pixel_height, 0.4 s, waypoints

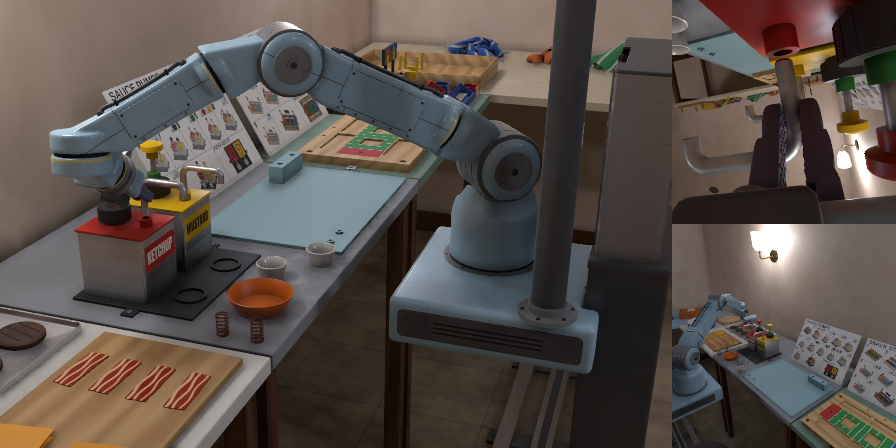R -318 511 1379, 27 62 74, -94 -1 35, 10. Base. Camera 688, 0 38 93, 100 1 0

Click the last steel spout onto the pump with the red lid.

R144206156501499500490 B500500500
